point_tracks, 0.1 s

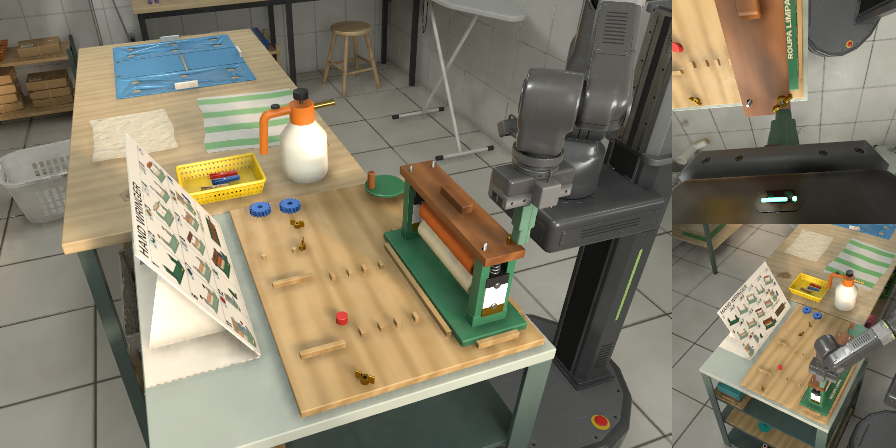R 287 17 881, 2 82 57, 94 -21 26, 0. Base. Camera 741, -2 -82 -57
0: (533.3, 166.1, 0.813)
1: (514.1, 235.2, 0.879)
2: (525.1, 232.5, 0.884)
base: (0.000, 0.000, 0.000)

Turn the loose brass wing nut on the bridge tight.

0: (533.1, 166.1, 0.813)
1: (513.7, 235.2, 0.879)
2: (524.7, 232.5, 0.884)
